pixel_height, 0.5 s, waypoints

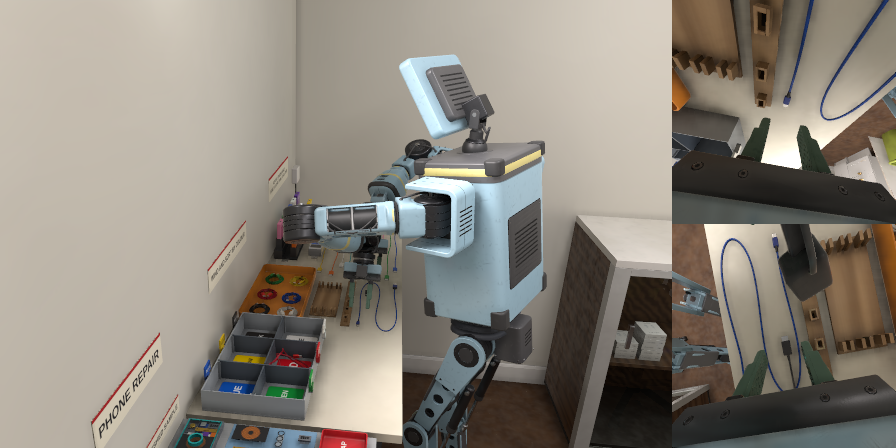R 133 802 1648, -4 93 -37, -100 -1 9, 47. L 94 806 1454, -8 87 -49, 99 1 -14, 39. Base. Camera 872, 1 35 93, 100 -3 0

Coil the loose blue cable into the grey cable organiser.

R368282043500501500477 L358311040500500500496 B500500500
